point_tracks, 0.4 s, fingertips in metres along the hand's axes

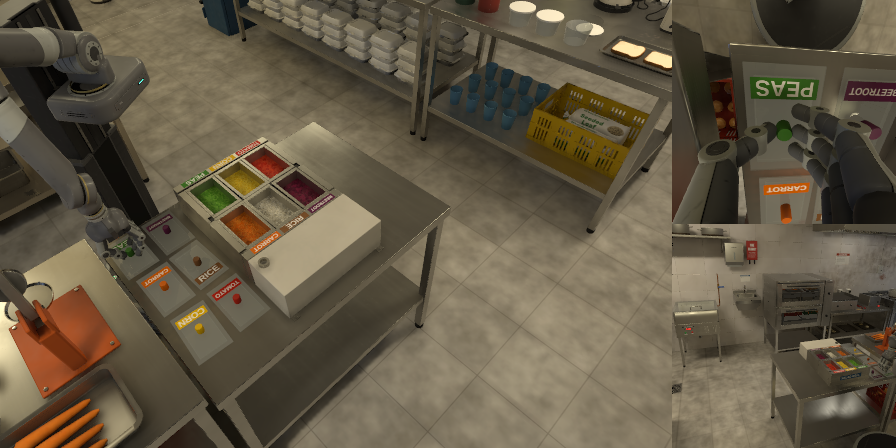R -653 79 1432, 12 60 79, 72 -60 35, 19, tips 0 -22 176, 30 18 178, 0 20 179, -30 18 178. Base. Camera 1929, -5 -66 -75
0: (107.0, 225.4, 1.338)
1: (121.3, 252.2, 1.425)
2: (132.1, 244.5, 1.439)
3 thumb: (0.000, -0.022, 0.176)
4 index: (0.030, 0.018, 0.178)
5 middle: (0.000, 0.020, 0.179)
6 ring: (-0.030, 0.018, 0.178)
base: (0.000, 0.000, 0.000)

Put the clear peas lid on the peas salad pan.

0: (106.2, 223.5, 1.332)
1: (122.8, 248.9, 1.422)
2: (129.3, 244.3, 1.430)
3 thumb: (0.000, -0.014, 0.173)
4 index: (0.030, 0.017, 0.176)
5 middle: (0.000, 0.016, 0.177)
6 ring: (-0.030, 0.016, 0.176)
